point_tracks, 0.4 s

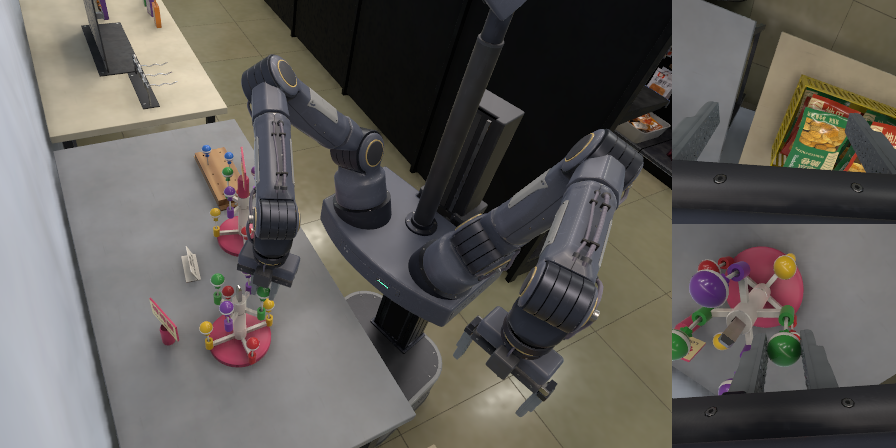R -150 139 1009, -20 66 73, 95 31 -2, 27. L 241 240 753, -13 68 72, 67 60 -44, 110. Base. Camera 1068, 13 -68 -72
0: (269.1, 254.8, 0.922)
1: (252.2, 286.3, 1.009)
2: (273.8, 293.5, 1.009)
10: (521.8, 338.4, 0.666)
11: (525.6, 409.6, 0.724)
12: (457.4, 348.0, 0.781)
base: (0.000, 0.000, 0.000)

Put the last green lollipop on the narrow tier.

0: (268.7, 257.4, 0.929)
1: (253.0, 288.8, 1.016)
2: (272.3, 295.3, 1.015)
10: (521.9, 338.2, 0.667)
11: (525.7, 409.5, 0.724)
12: (457.5, 347.9, 0.782)
